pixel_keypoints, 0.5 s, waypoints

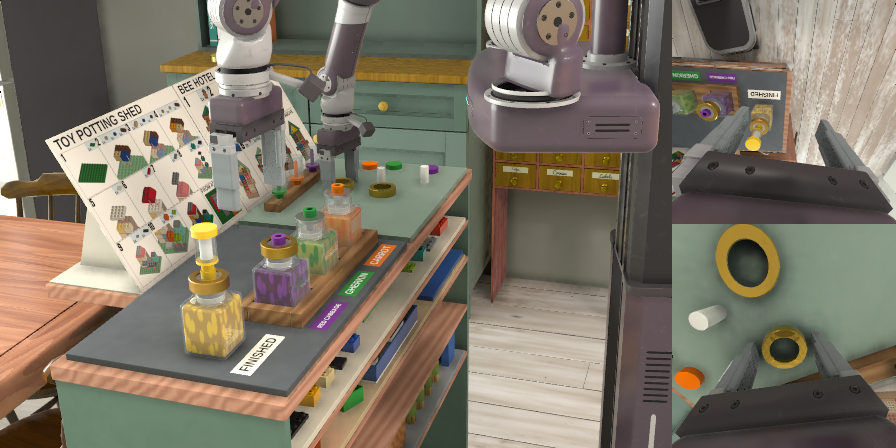R 10 -91 2041, 5 93 35, -59 31 -75, 74. L -106 -46 1192, 4 93 36, -48 33 -81, 94. Base. Camera 1534, -4 -93 -36

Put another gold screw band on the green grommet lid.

R501351499512425494495437505 L409305500390465500440425500 B500500500
